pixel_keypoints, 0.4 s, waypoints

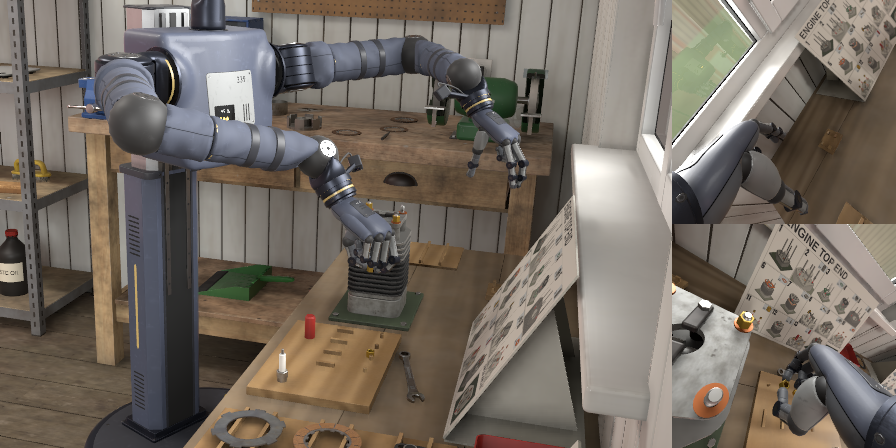R 60 86 1455, -3 96 29, 86 17 -49, 2, tips 18 34 106, 18 58 108, 6 44 67, -10 42 59, -22 41 54. L 326 -99 1744, -5 95 29, -73 -23 64, 94, tips 15 8 124, 24 -101 125, 6 -101 125, -10 -41 66, -21 -39 60. Base. Camera 608, 4 -96 -29

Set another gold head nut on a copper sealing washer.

R532396519525494519532497519t500504498i501495498m500501497r499502497l500501498 L661342500631420501679436499t500500500i500500500m500501500l500500500 B500500500
